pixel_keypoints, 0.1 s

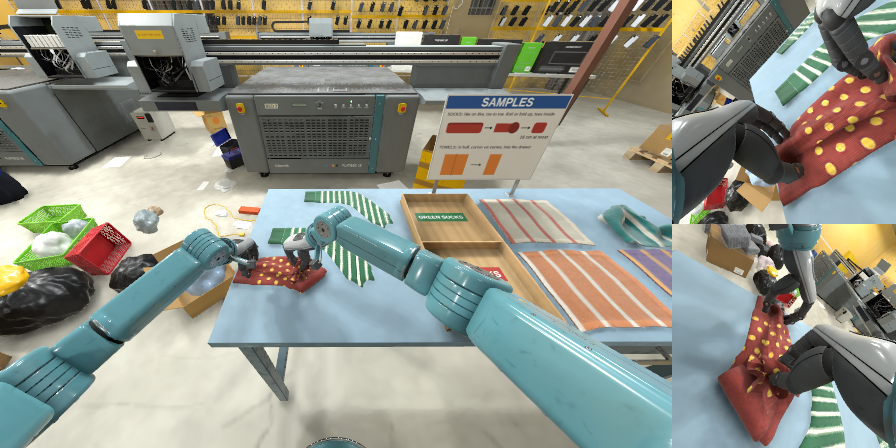R -106 120 657, 0 74 67, -89 -31 34, 1, tips 17 36 125, 21 52 126, 9 52 126. L -257 126 677, 0 74 68, 0 68 -74, 46, tips 15 -16 124, 22 -77 125, 4 -77 126. Base. Head 0 42. Camera 1384, 0 -74 -67

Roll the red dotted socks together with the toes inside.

R457519505464561507460559502t502537480i497475487m497487493 L403519501412576496419547506t500500500i500500500m499499500 E501499
